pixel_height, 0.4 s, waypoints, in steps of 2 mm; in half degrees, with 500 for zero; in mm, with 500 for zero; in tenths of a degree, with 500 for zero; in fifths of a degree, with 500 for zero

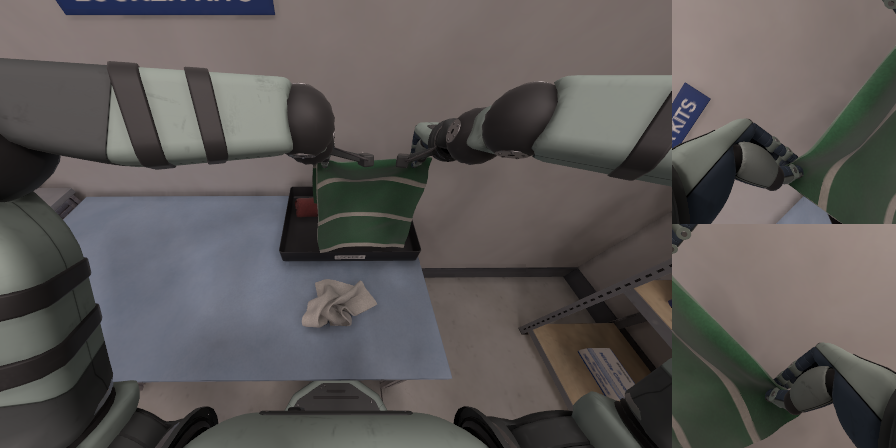R 172 287 428, 0 94 34, -1 -34 94, 2, tips 12 27 105, 14 41 105, 3 41 106, -10 38 102. L -23 288 431, 0 94 34, 1 34 -94, 2, tips 12 -26 105, 16 -40 105, 3 -40 106, -11 -39 103. Base. Head 0 50. Camera 1467, 0 77 64, 100 0 0

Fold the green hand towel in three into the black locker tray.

R415158591500500500498t502517494i503490496m500496497r500501500 L326157590500500500498t502482494i500510496m501506497r500500500 B500500500
